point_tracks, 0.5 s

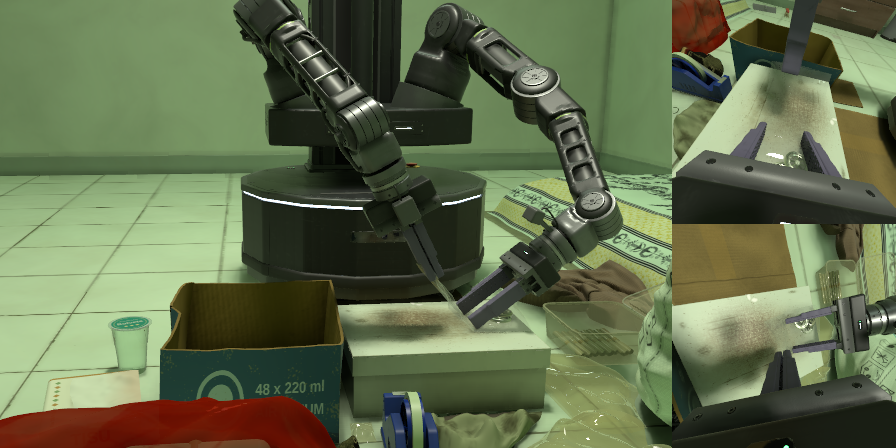R 155 75 1157, 44 86 24, 89 -46 0, 2. L 224 145 1195, -79 61 4, -12 -21 97, 59. Camera 511, 1 -98 -21
0: (400.5, 204.5, 1.128)
1: (426.0, 272.7, 1.157)
2: (438.1, 266.5, 1.157)
10: (528.5, 266.5, 1.191)
11: (463.4, 303.1, 1.233)
12: (477.9, 318.9, 1.156)

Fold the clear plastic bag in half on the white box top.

0: (433.4, 187.3, 1.126)
1: (442.8, 260.8, 1.153)
2: (457.3, 256.6, 1.154)
10: (528.0, 267.6, 1.192)
11: (463.3, 304.4, 1.235)
12: (477.7, 320.3, 1.158)
